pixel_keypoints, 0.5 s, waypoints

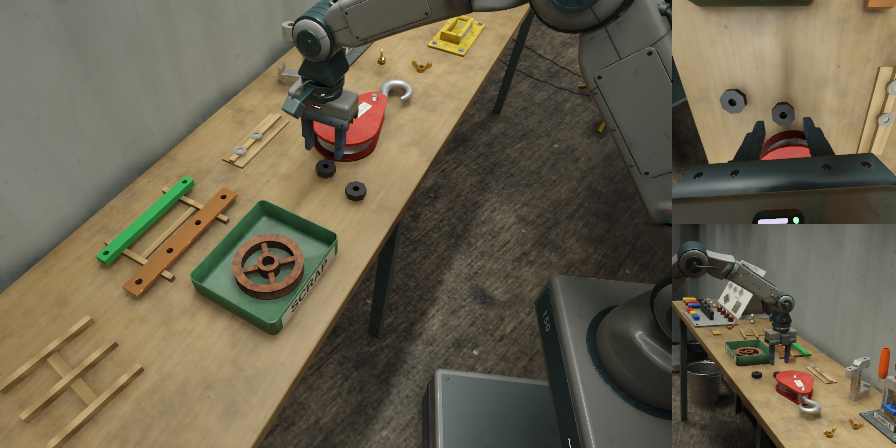R -22 -142 853, -1 63 78, -90 -34 27, 50. Camera 639, 1 -64 -77

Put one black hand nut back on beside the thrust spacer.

R487340553504422547473406547
